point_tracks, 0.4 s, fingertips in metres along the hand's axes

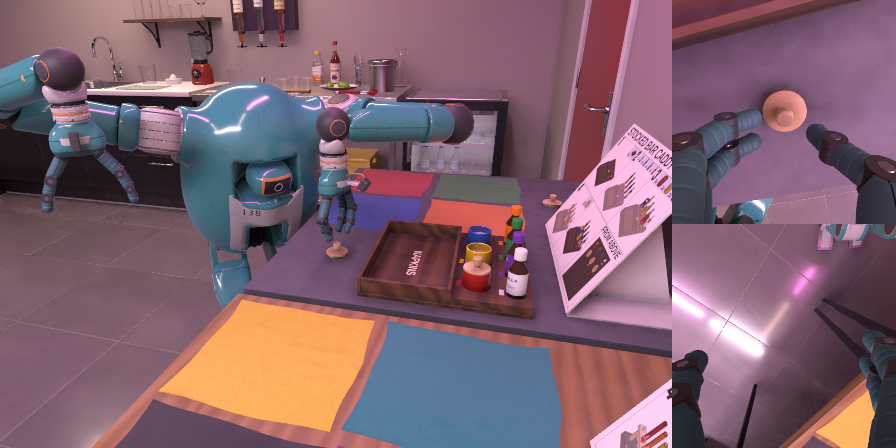R -463 -48 908, 3 92 38, 93 -16 33, 126, tips 0 -75 146, 12 74 147, -12 74 147. L 1 14 1069, 3 92 38, -55 33 -77, 37, tips 0 28 145, 12 -27 147, -12 -27 146. Base. Camera 485, -2 -92 -38
0: (75.7, 134.9, 0.862)
1: (46.9, 203.7, 0.883)
2: (131.7, 192.4, 0.932)
3 thumb: (0.000, -0.075, 0.146)
4 index: (0.012, 0.074, 0.147)
5 middle: (-0.012, 0.074, 0.147)
10: (333.8, 177.8, 1.024)
11: (328.1, 234.0, 1.047)
12: (342.2, 225.2, 1.091)
13 thumb: (0.000, 0.028, 0.145)
14 index: (0.012, -0.027, 0.147)
15 middle: (-0.012, -0.027, 0.146)
base: (0.000, 0.000, 0.000)

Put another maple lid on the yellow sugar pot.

0: (75.6, 135.0, 0.862)
1: (46.9, 203.7, 0.884)
2: (131.7, 192.4, 0.932)
10: (334.0, 186.1, 1.030)
11: (329.3, 241.2, 1.056)
12: (341.5, 233.2, 1.095)
13 thumb: (0.000, 0.025, 0.145)
14 index: (0.012, -0.025, 0.146)
15 middle: (-0.012, -0.025, 0.146)
